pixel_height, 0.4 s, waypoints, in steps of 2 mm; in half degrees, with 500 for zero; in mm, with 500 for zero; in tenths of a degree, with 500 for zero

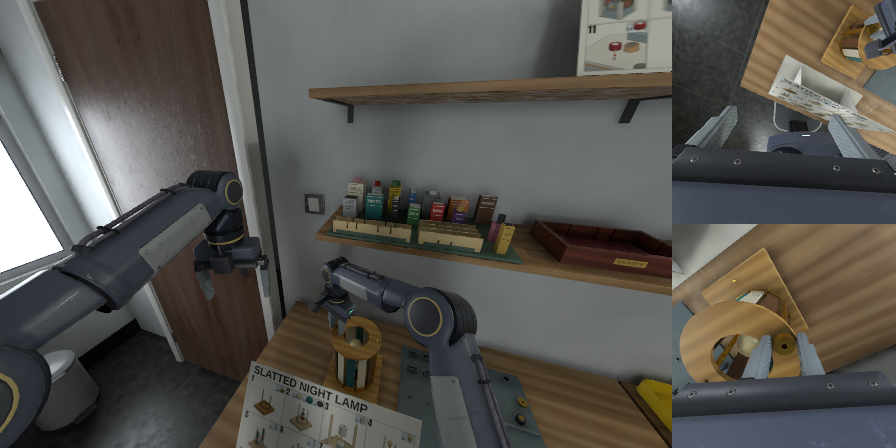R 3 611 530, 0 100 0, -73 0 68, 30. L -210 332 381, 0 100 0, 100 0 5, 110. Base. Camera 1592, 0 41 91, 100 0 0

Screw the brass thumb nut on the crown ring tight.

R336326490500465500485 L237290630500500500500 B500500500
